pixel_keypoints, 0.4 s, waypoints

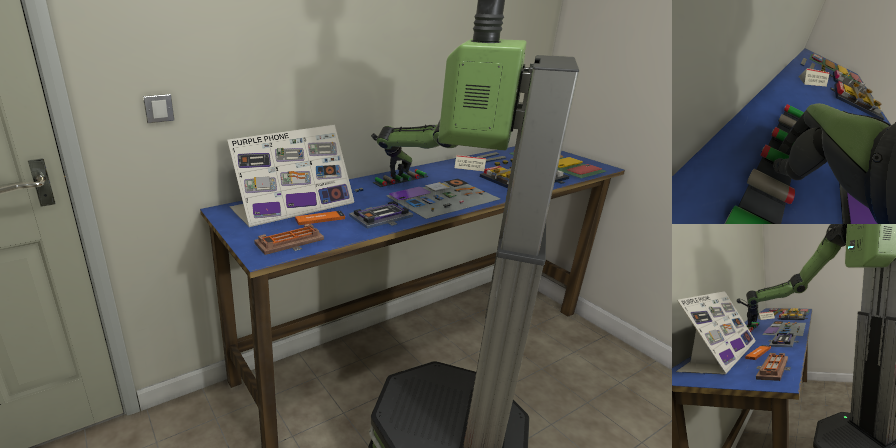R 256 -206 2025, -12 80 58, 86 -22 47, 3, tips 15 34 124, 16 60 125, 7 44 68, -10 41 59. Base. Camera 722, 1 -90 -44

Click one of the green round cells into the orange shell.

R565371482559410486562410483t501511497i502488496m500500496r500502497 B500500500
